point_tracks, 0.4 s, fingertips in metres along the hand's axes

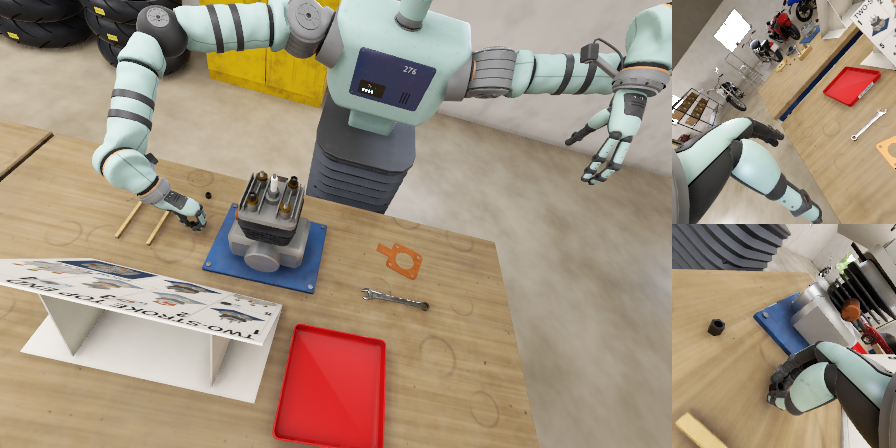R -351 0 732, -21 58 79, 97 23 9, 7, tips 13 29 104, 21 49 105, 5 48 105. L 435 -117 535, -20 57 79, 14 -79 60, 81, tips 13 10 103, 18 -89 104, 3 -90 105. Base. Camera 665, 20 -57 -79
0: (181.5, 190.5, 0.637)
1: (185.4, 221.8, 0.731)
2: (196.8, 224.3, 0.734)
3 thumb: (0.013, 0.029, 0.104)
4 index: (0.021, 0.049, 0.105)
5 middle: (0.005, 0.048, 0.105)
10: (648.6, 96.0, 0.439)
11: (569.7, 139.7, 0.565)
12: (589.3, 176.7, 0.504)
13 thumb: (0.013, 0.010, 0.103)
14 index: (0.018, -0.089, 0.104)
15 middle: (0.003, -0.090, 0.105)
base: (0.000, 0.000, 0.000)

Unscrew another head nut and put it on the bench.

0: (179.9, 185.9, 0.625)
1: (181.2, 217.6, 0.718)
2: (198.7, 221.4, 0.722)
3 thumb: (0.013, 0.022, 0.104)
4 index: (0.020, 0.057, 0.105)
5 middle: (0.005, 0.057, 0.105)
10: (648.7, 95.9, 0.439)
11: (569.7, 139.6, 0.565)
12: (589.3, 176.6, 0.504)
